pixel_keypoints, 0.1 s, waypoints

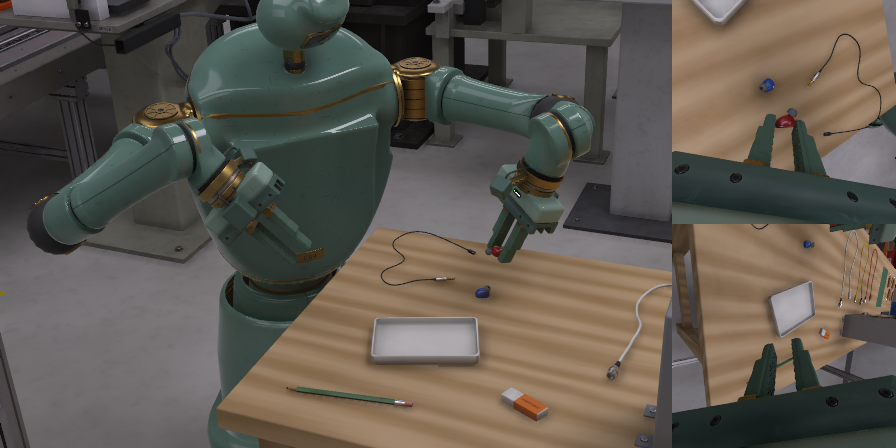R -56 35 1407, 73 65 19, 67 -64 -38, 19. L 253 38 1542, -30 78 54, -42 -62 66, 21. Camera 813, -7 -89 -45

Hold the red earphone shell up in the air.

R398454501452552501470525501 L670455485620528483633554489
